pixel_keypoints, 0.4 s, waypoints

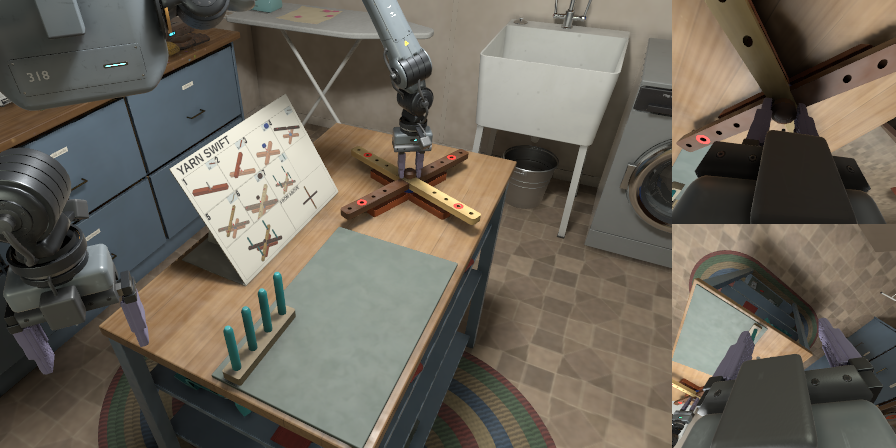R -280 140 586, 3 79 61, -94 23 -26, 94. L 197 -140 1347, 3 79 61, 100 -4 1, 34. Base. Camera 789, -3 -79 -61

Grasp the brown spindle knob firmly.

R222564500 L575360500583426488561415511 B500500500
